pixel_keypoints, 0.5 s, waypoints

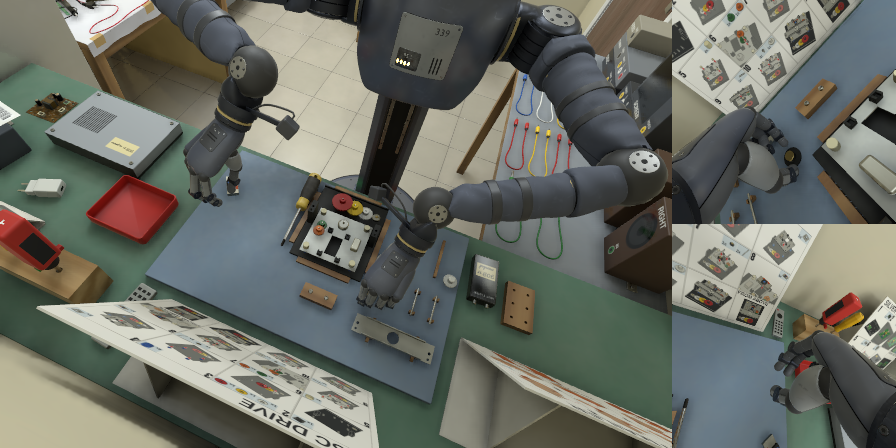R -207 -58 660, -10 53 84, -71 56 -43, 20, tips 15 30 124, 24 64 125, 6 65 125, -10 40 66, -21 39 60. L 69 139 727, -13 57 81, 60 -61 53, 17, tips 15 -25 124, 15 -69 125, 6 -44 74, -10 -40 66, -22 -39 60. Camera 708, 10 -53 -84

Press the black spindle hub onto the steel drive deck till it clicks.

R374382500397442502377461498t500500500i500500500m500500501r500500499l500500499 L547561503537595501529610506t500496500i500505500m500500500r500500500l500500500
